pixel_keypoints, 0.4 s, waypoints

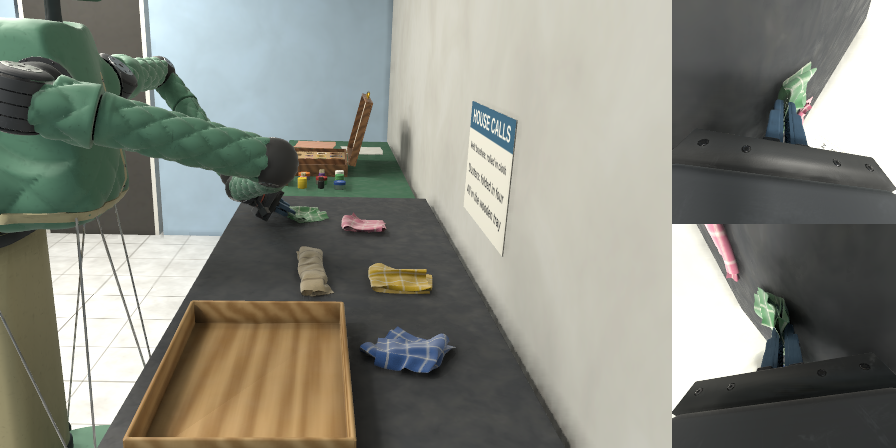R -151 -35 2001, 72 37 58, -53 84 12, 4. L -174 -60 2081, 84 52 13, 53 -84 -11, 4. Base. Camera 1431, 2 -96 -29

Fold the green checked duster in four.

R424460499456474498450489499 L418444499451464499445478500 B500500500
